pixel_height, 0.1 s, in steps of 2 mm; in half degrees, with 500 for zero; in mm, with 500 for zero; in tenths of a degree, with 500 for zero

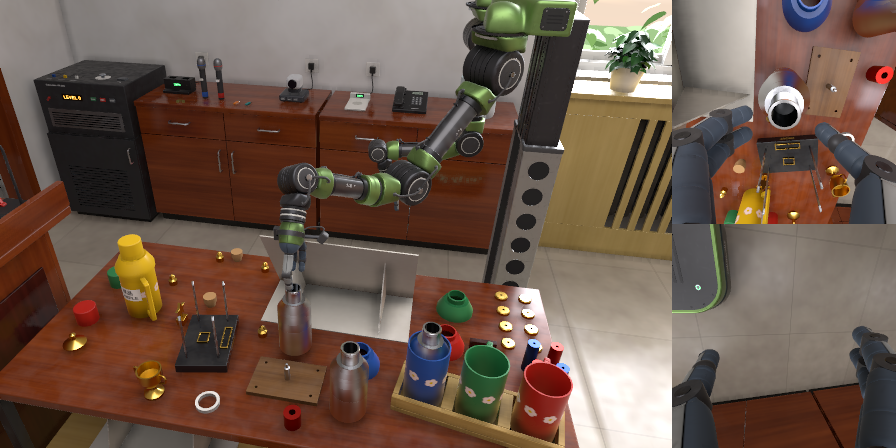R 193 997 1803, -21 98 1, -98 -21 4, 126, tips 0 -75 146, 12 74 147, -12 74 147. L -94 743 977, 0 100 0, -17 0 -99, 61, tips 0 40 146, 12 -39 147, -12 -39 147. Base. Camera 1746, 1 52 85, 100 -1 0

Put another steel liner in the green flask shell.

R378203374i500500500m500500500 L292278496501500500492t500495500i500504500m500505500 B500500500
